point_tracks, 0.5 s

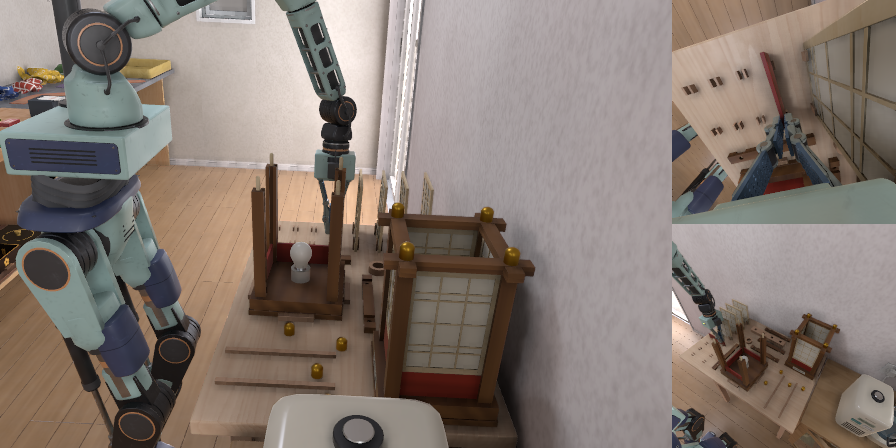R -10 4 1308, -5 95 29, 100 5 0, 5. Base. Camera 601, 4 -91 -41
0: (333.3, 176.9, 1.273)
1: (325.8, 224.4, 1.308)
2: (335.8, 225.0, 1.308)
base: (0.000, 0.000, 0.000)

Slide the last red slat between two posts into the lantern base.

0: (334.7, 146.5, 1.242)
1: (327.9, 196.1, 1.277)
2: (336.3, 196.6, 1.277)
